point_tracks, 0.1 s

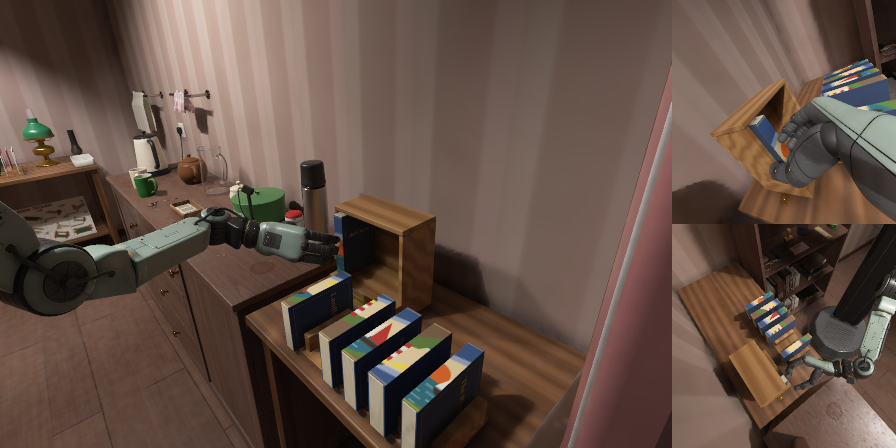R -25 38 888, 73 10 68, 65 22 -73, 36, tips 19 28 148, 27 84 150, 5 83 150, -16 84 146. Camera 525, -6 -91 -40
0: (284.5, 234.4, 0.806)
1: (317.7, 235.5, 0.909)
2: (332.2, 241.4, 0.868)
3: (0.019, 0.028, 0.148)
4: (0.027, 0.084, 0.150)
5: (0.005, 0.083, 0.150)
6: (-0.016, 0.084, 0.146)

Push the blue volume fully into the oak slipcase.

0: (285.4, 234.1, 0.808)
1: (318.3, 235.3, 0.910)
2: (332.9, 241.2, 0.869)
3: (0.019, 0.029, 0.148)
4: (0.027, 0.085, 0.150)
5: (0.005, 0.084, 0.150)
